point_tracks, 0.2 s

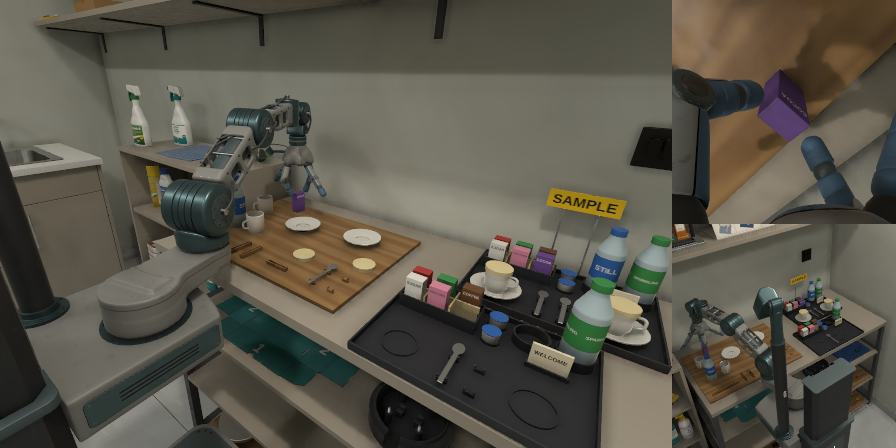R -134 -123 1225, -3 92 38, 68 -27 69, 50, tips 0 -35 158, 124 0 138, 0 35 158, -124 0 139. Base. Camera 1319, 3 -92 -39
0: (296.9, 154.9, 1.179)
1: (289.8, 190.5, 1.201)
2: (304.7, 186.7, 1.249)
3: (0.000, -0.035, 0.158)
4: (0.124, 0.000, 0.138)
5: (0.000, 0.035, 0.158)
6: (-0.124, 0.000, 0.139)
base: (0.000, 0.000, 0.000)

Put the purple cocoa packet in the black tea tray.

0: (297.1, 156.2, 1.180)
1: (289.9, 191.7, 1.202)
2: (304.8, 187.8, 1.251)
4: (0.123, 0.000, 0.138)
6: (-0.124, 0.000, 0.138)
